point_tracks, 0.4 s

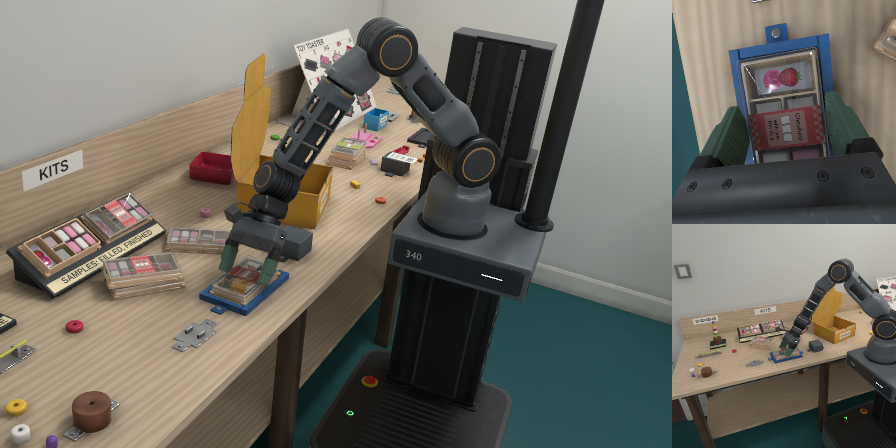R -178 94 1387, -32 94 -12, -91 -27 31, 76. Base. Camera 747, 11 -89 -43
0: (264.6, 213.5, 1.401)
1: (265.8, 278.2, 1.372)
2: (223.3, 264.1, 1.402)
base: (0.000, 0.000, 0.000)

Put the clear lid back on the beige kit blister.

0: (264.9, 215.0, 1.402)
1: (265.4, 279.5, 1.373)
2: (224.0, 265.6, 1.402)
